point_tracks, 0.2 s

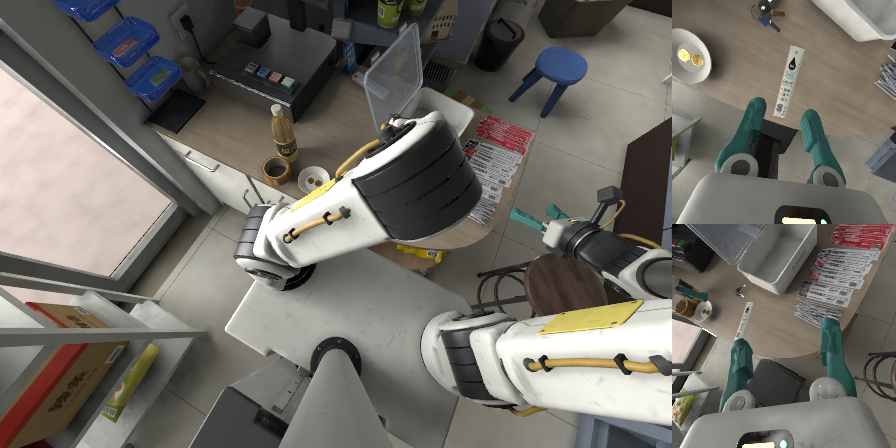R 417 -23 570, -18 -50 85, 98 -11 15, 72. L 135 -148 719, 2 12 99, 95 30 -5, 37. Camera 823, 0 -36 -93
0: (589.9, 244.3, 0.469)
1: (514.5, 214.3, 0.563)
2: (552.8, 209.8, 0.577)
10: (395.2, 149.4, 0.600)
11: (396.4, 170.2, 0.718)
12: (375.6, 164.1, 0.721)

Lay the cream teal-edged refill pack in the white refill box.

0: (589.9, 244.1, 0.468)
1: (514.4, 214.1, 0.563)
2: (552.8, 209.5, 0.577)
10: (393.5, 154.0, 0.616)
11: (394.9, 173.7, 0.734)
12: (374.6, 167.6, 0.737)
